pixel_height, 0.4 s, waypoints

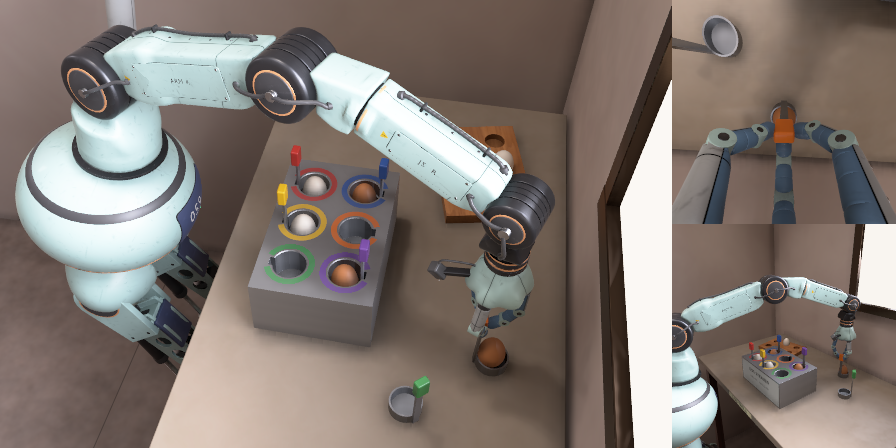R 227 968 655, -1 100 1, 59 -1 81, 11, tips 0 -19 145, 15 10 146, -4 2 145. Base. Camera 1088, 0 75 66, 100 1 0

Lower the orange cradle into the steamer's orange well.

R489313138500505500489t500514493i483486489m515492489 B500500500
